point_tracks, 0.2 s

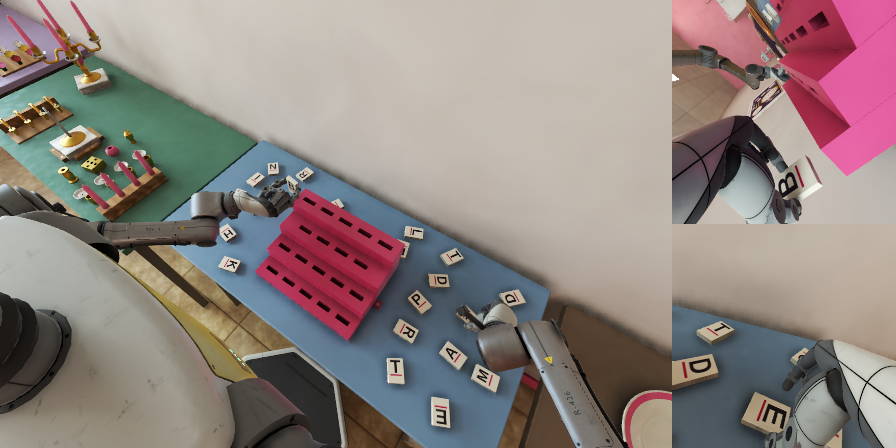R 375 249 804, -11 37 92, 83 -48 29, 35, tips 13 15 134, 16 86 135, 7 47 80, -11 43 72. L -127 -103 840, 71 -64 29, -69 -58 43, 21, tips 14 -25 134, 16 -75 135, 7 -48 68, -11 -47 61. Base. Camera 852, -2 -55 -83
0: (503.8, 311.9, 0.694)
1: (468.2, 322.2, 0.796)
2: (482.5, 310.4, 0.812)
3: (0.013, 0.015, 0.134)
4: (0.016, 0.086, 0.135)
5: (0.007, 0.047, 0.080)
6: (-0.011, 0.043, 0.072)
10: (255.4, 213.1, 0.805)
11: (284.9, 182.2, 0.849)
12: (294.1, 189.9, 0.831)
13: (0.014, -0.025, 0.134)
14: (0.016, -0.075, 0.135)
15: (0.007, -0.048, 0.068)
16: (-0.011, -0.047, 0.061)
base: (0.000, 0.000, 0.000)

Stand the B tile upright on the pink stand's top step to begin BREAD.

0: (504.1, 312.0, 0.694)
1: (468.4, 322.3, 0.797)
2: (482.8, 310.5, 0.813)
3: (0.012, 0.015, 0.134)
10: (270.8, 221.7, 0.796)
11: (297.2, 188.8, 0.842)
12: (303.9, 193.0, 0.832)
13: (0.014, -0.042, 0.130)
14: (0.018, -0.058, 0.131)
